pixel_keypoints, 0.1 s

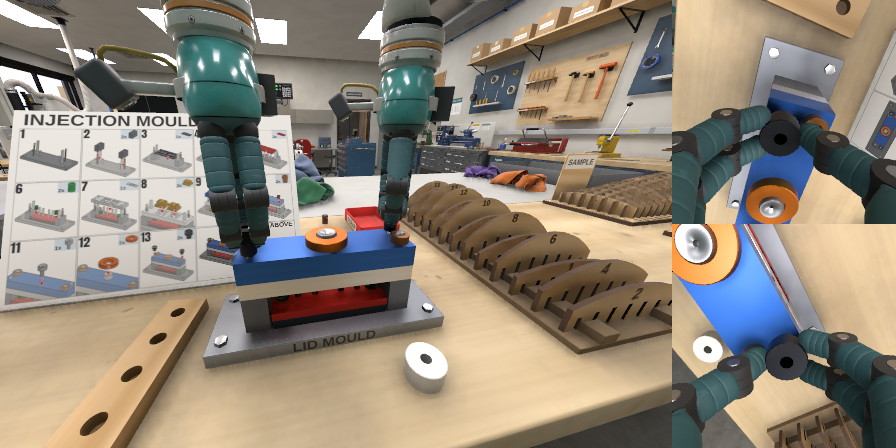R 72 -19 283, -1 93 37, 24 -36 90, 18, tips 0 -18 145, 12 17 146, -12 17 146. L -93 2 226, -1 93 37, -42 -34 84, 17, tips 0 17 145, 12 -17 146, -12 -18 146. Base. Head 7 22. Camera 1079, 0 -93 -37

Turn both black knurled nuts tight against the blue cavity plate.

R566317503551480536559473470t500513495i500491497m500493498 L385297496411495476403508523t500488495i500508497m500511497 B500500500 E500500
